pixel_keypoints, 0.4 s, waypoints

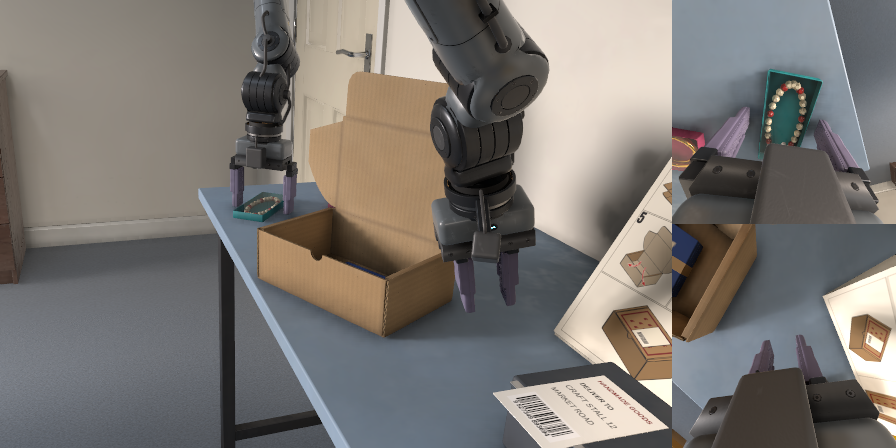R 169 78 703, 19 81 55, 98 -19 -6, 34. L -139 -41 1198, -5 94 33, -95 -15 26, 94. Base. Camera 382, 5 -94 -33

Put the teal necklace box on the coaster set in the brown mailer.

R643469500 L428374500412464494441470506 B500500500
